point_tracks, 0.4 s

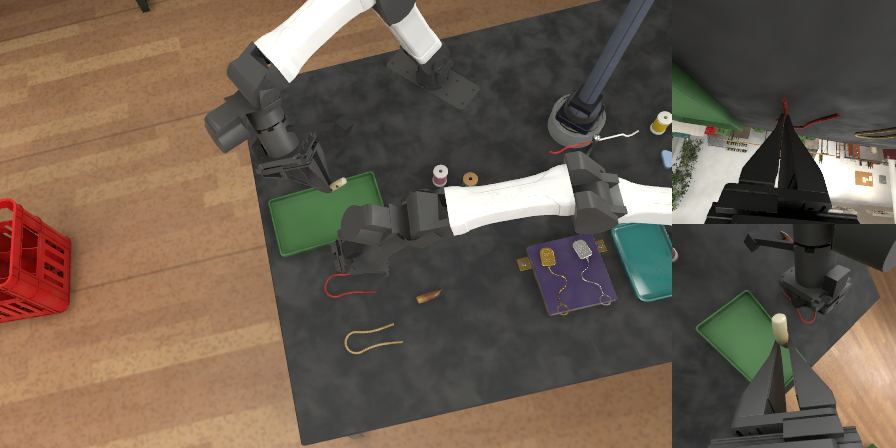R -15 -68 1076, 39 74 55, -28 66 -70, 11. L 38 89 1165, -57 43 71, 21 90 -38, 3. Camera 1128, -11 -36 -93
0: (297.2, 127.3, 1.010)
1: (328.7, 178.8, 1.086)
2: (323.7, 189.7, 1.065)
10: (395.5, 244.3, 1.081)
11: (356.4, 275.6, 1.161)
12: (353.7, 264.2, 1.170)

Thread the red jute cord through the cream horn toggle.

0: (297.2, 127.6, 1.009)
1: (329.2, 180.0, 1.083)
2: (324.4, 189.7, 1.063)
10: (396.7, 244.2, 1.080)
11: (357.7, 275.3, 1.161)
12: (355.1, 264.3, 1.169)
